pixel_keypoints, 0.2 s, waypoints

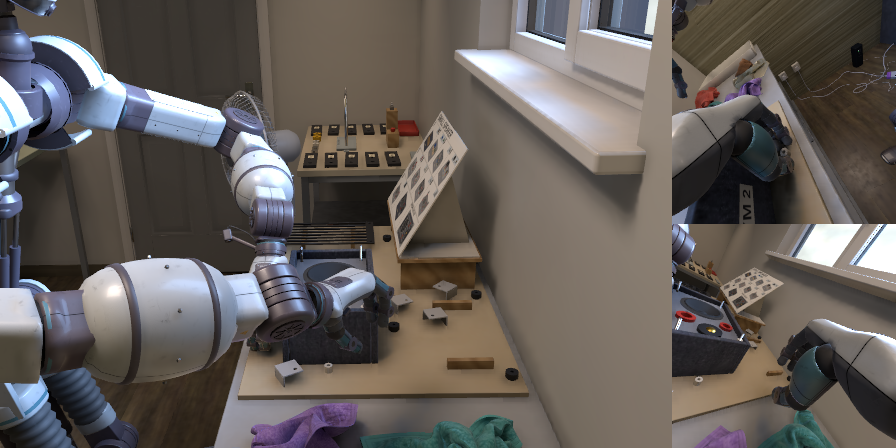R 49 175 1062, 34 69 64, 59 -68 43, 40, tips 21 27 153, 33 88 155, 9 88 155. L -156 237 1338, 3 93 37, 3 -37 93, 20, tips 21 -38 153, 34 -79 155, 9 -78 155. Base. Camera 1588, -3 -93 -37

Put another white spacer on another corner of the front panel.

R504587500519674501537637499t500499500m500500500 L421590501427661498424673504t500496500i500508499m500505500 B500500500
